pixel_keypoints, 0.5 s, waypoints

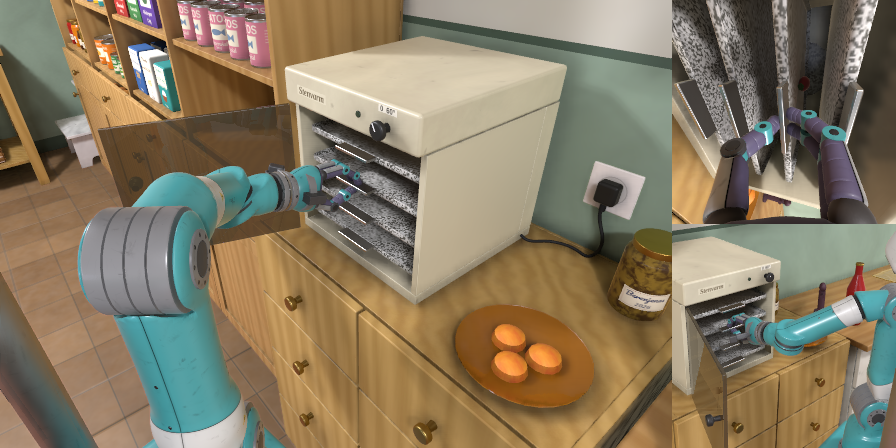R 25 -67 779, 77 -13 62, 18 -90 -41, 3, tips 0 -9 122, 10 8 123, -10 8 123. Camera 1400, -3 -83 -55

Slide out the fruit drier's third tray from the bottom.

R448453491506451490509436493t500524484i500479489m500479489
